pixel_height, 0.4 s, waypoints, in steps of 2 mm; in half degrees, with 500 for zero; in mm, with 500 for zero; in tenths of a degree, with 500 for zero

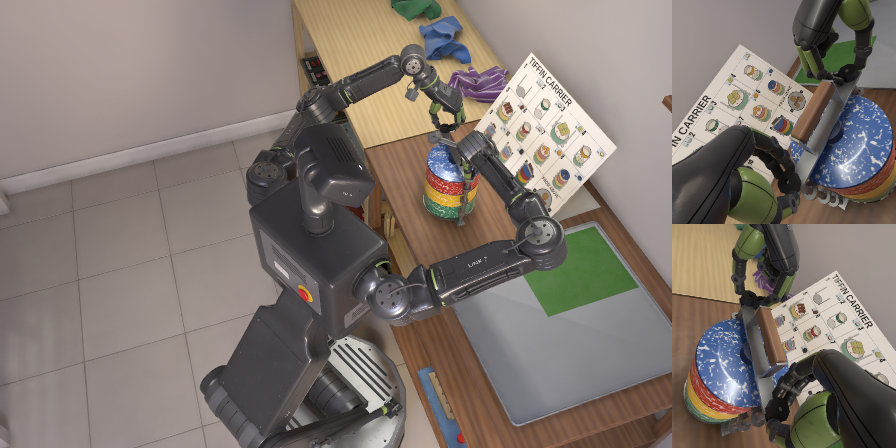R 308 1249 1104, -1 100 -1, 45 1 89, 21, tips 15 27 124, 24 63 125, 7 63 124, -10 43 56, -22 42 51. L 256 1244 1276, -1 100 1, -96 -1 27, 20, tips 15 -32 124, 24 -67 125, 6 -67 125, -10 -40 60, -21 -40 54. Base. Camera 2286, -3 80 60, 100 4 0

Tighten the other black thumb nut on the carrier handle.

R469172519500500500485t501510497i499498499m500495498r500500500l500500500 L443125521500455499503t500501500i500500500m500498500r500500501l500500501 B500500500
